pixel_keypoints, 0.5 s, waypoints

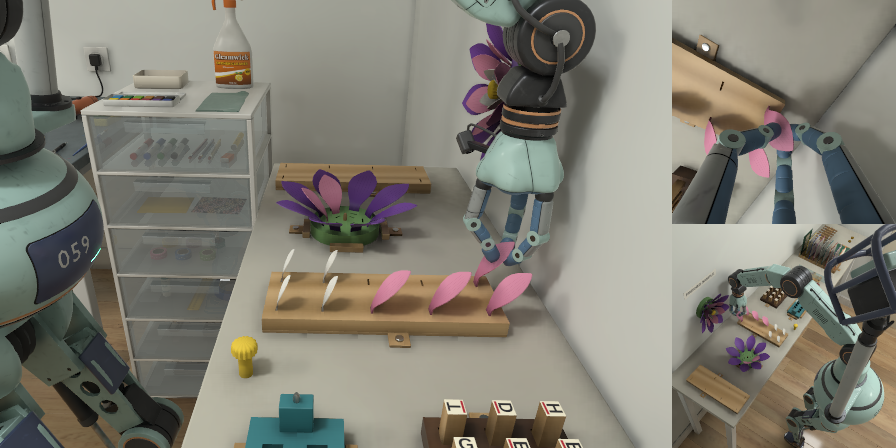R 207 34 616, -2 90 44, 100 2 1, 4, tips 0 -12 147, 7 5 146, -8 5 146. Base. Camera 365, 3 -90 -44

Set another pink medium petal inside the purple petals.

R685316455658468459674468459t500504498i497498499m503498499
